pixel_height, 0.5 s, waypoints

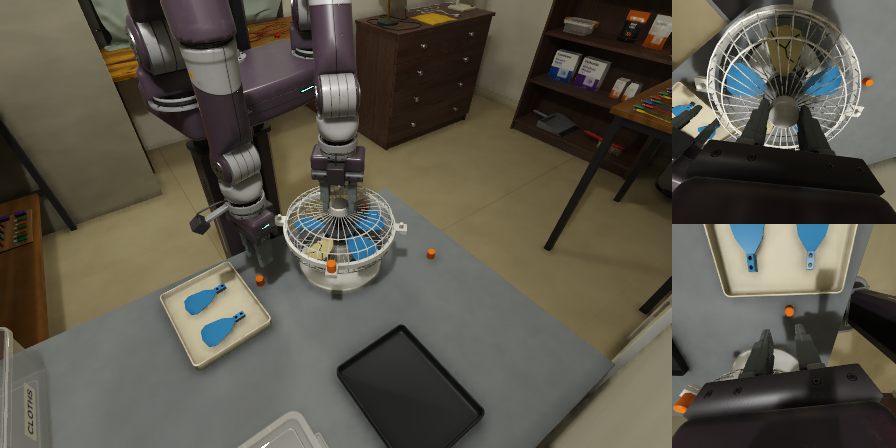R -167 532 492, 0 100 0, -73 0 69, 32. L -2 456 558, 0 100 1, 99 0 -12, 41. Base. Camera 632, -1 68 74, 100 2 0

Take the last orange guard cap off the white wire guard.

R268241150500477501500 L338206167501500500490 B500500500
